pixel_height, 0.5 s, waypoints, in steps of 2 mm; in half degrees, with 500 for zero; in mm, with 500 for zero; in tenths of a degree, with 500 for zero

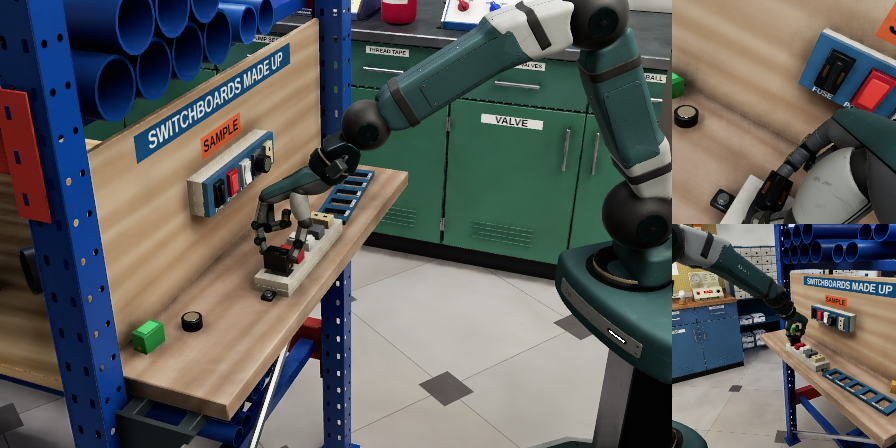R -95 627 1112, -13 94 -32, -93 0 37, 21, tips 15 22 124, 15 71 125, 6 45 63. Base. Camera 1551, 0 47 89, 100 1 0

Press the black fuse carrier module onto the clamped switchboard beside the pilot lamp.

R278251460505494498485t502522495i503479494m500500500 B500500501
